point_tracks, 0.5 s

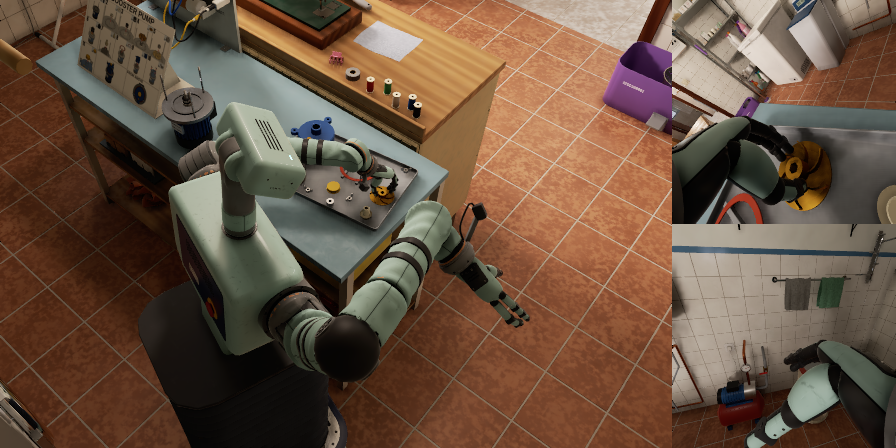R 307 125 1125, 68 30 67, 26 75 -61, 81, tips 13 -10 103, 18 89 104, 3 90 105. L 139 -97 1877, -1 62 79, -92 31 -25, 31, tips 13 -17 104, 20 -61 105, 6 -61 105. Base. Camera 1438, 1 -62 -79
0: (473.2, 277.2, 1.044)
1: (497.4, 271.3, 1.155)
2: (521.9, 318.0, 1.094)
3: (0.013, -0.010, 0.103)
4: (0.018, 0.089, 0.104)
5: (0.003, 0.090, 0.105)
10: (384.9, 161.6, 1.782)
11: (374.3, 192.5, 1.870)
12: (390.0, 187.3, 1.883)
13: (0.013, -0.017, 0.104)
14: (0.020, -0.061, 0.105)
15: (0.006, -0.061, 0.105)
base: (0.000, 0.000, 0.000)

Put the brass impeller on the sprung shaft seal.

0: (473.1, 276.6, 1.045)
1: (497.3, 270.8, 1.156)
2: (521.8, 317.5, 1.095)
10: (384.4, 162.5, 1.780)
11: (373.5, 193.3, 1.868)
12: (389.3, 188.2, 1.881)
13: (0.013, -0.017, 0.105)
14: (0.020, -0.062, 0.105)
15: (0.005, -0.062, 0.105)
